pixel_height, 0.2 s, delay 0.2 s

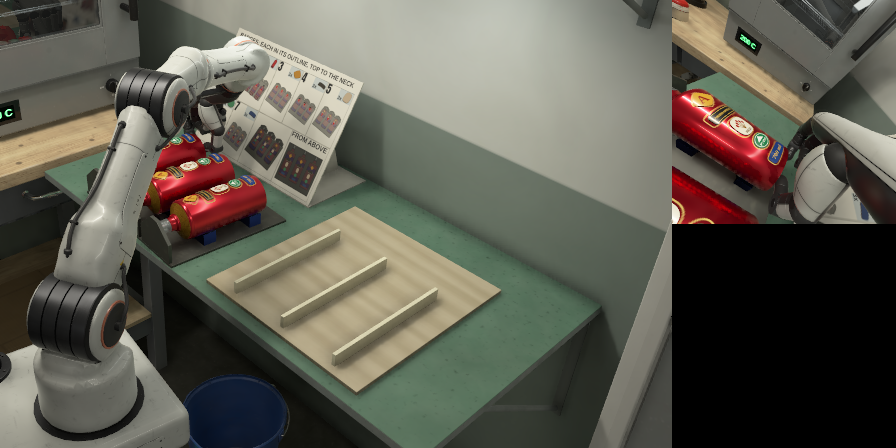R -253 886 1648, -1 100 1, -67 -1 74, 16, tips 23 40 154, 24 93 157, 9 62 106, -14 57 94, -30 55 85. Base. Camera 949, 4 55 84, 100 -7 0

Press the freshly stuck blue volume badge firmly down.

R199147063500500500501t502500500i500500500m500500500r500500500l500501499 B500500500
